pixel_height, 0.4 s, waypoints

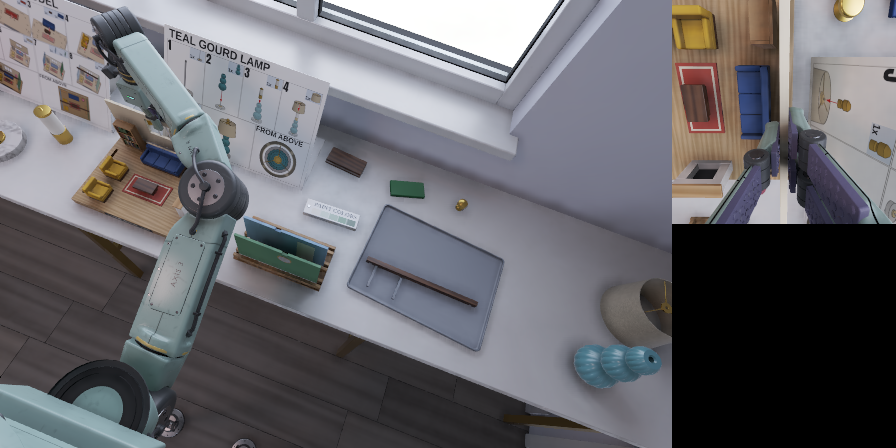R -335 758 609, 0 100 0, 34 0 94, 5. Base. Camera 911, 11 90 43, 99 -12 0

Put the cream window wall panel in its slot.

R158122150500500500495 B500500500
